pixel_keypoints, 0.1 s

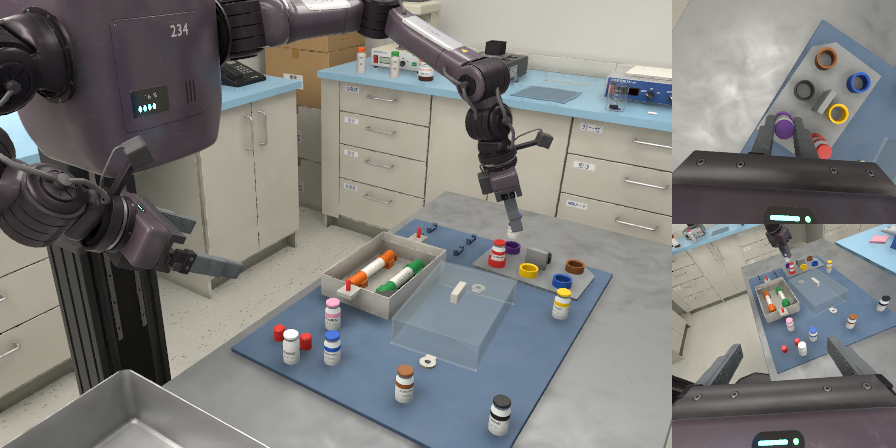R -162 27 756, 63 22 74, 62 44 -65, 110. L 348 -4 1167, 34 87 35, -15 42 -90, 23. Base. Camera 1420, 0 -90 -43

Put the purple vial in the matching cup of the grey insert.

R285500500346497500396568500 L662413501678502503676491499 B500500500
